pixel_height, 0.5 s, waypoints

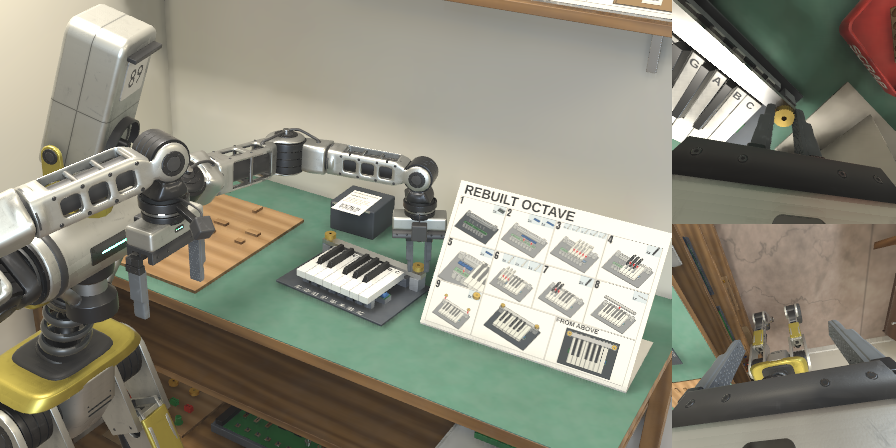R -223 692 1132, 0 100 0, -52 0 -86, 110. L 195 968 1702, 3 100 -4, 99 -4 -10, 23. Base. Camera 1033, 1 46 89, 100 -2 0

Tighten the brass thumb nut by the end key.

R169289341 L417264065505634495477
